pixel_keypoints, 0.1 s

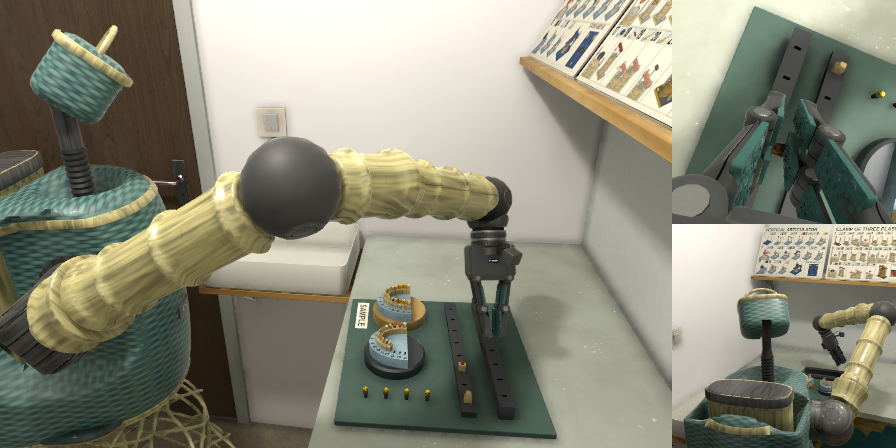R 284 185 888, 2 100 -7, -100 2 5, 12. Base. Camera 646, -4 -91 -40

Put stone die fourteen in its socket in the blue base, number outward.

R627539489642636492632638487 B500500500
